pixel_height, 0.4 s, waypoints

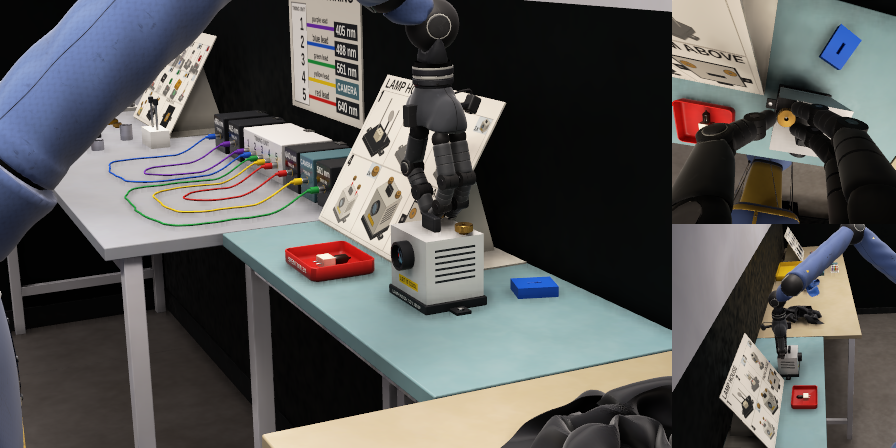R 136 394 1615, 1 100 0, 51 0 -86, 18, tips 0 -21 176, 15 19 178, -15 19 178. Base. Camera 525, -1 25 97, 100 3 0

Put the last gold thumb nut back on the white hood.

R434202132500500500504t500499500i500503500m500503500 B500500500
